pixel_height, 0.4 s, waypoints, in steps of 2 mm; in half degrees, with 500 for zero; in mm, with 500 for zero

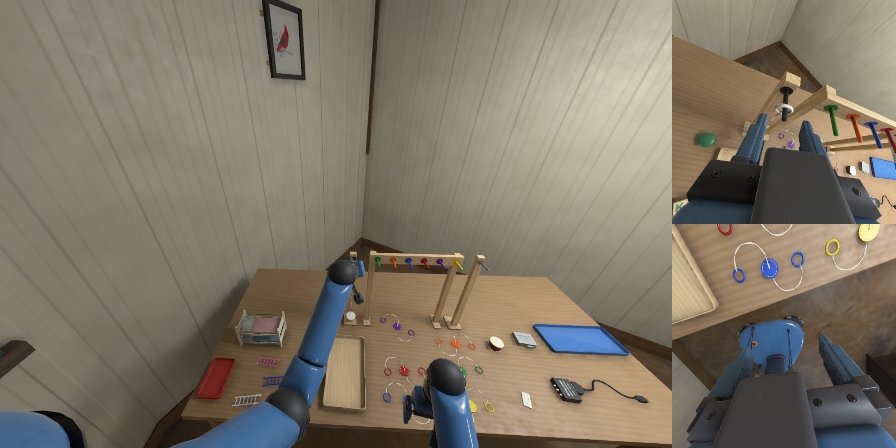R 246 772 266, 0 100 0, 98 0 -20, 94. L 65 550 631, 22 59 77, 95 -30 -4, 47. Camera 1753, 0 50 87, 100 0 0

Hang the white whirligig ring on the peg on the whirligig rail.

R425419491 L352263599500500500500
